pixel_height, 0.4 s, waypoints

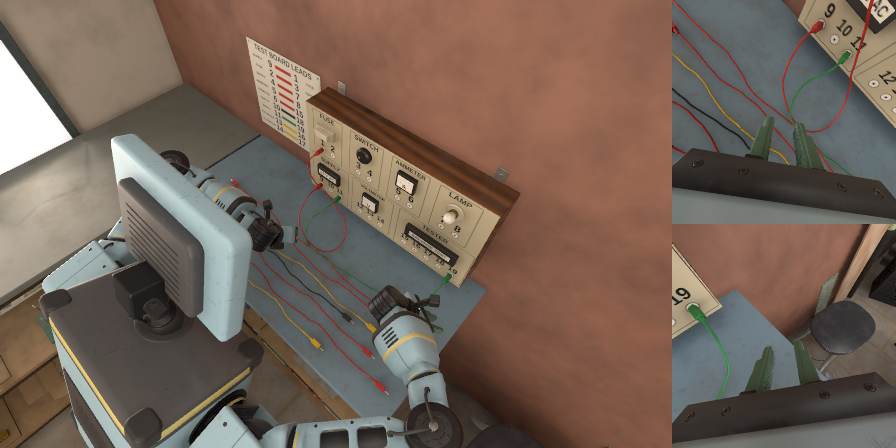R 268 981 382, 70 71 4, 23 -16 -96, 28. L -149 976 681, 25 78 57, 97 -17 -19, 28. Base. Camera 1099, 0 81 59, 100 0 0

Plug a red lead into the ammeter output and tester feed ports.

R412312103508543501500 L260209106500459507500 B500500500
